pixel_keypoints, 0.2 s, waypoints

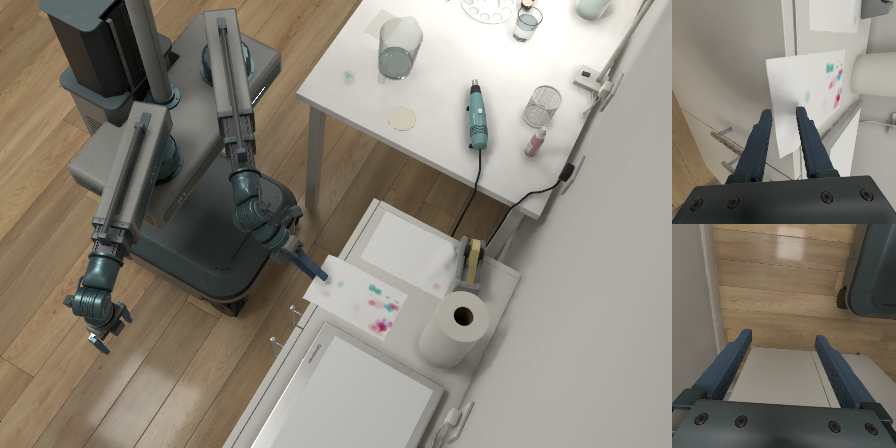R -536 270 1724, -6 42 90, 49 -78 40, 80. L -45 126 1730, 64 62 46, 61 -3 -79, 30. Camera 2423, 6 -42 -90

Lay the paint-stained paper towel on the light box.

R270641500269689500294638500 L449531500483575507478575493
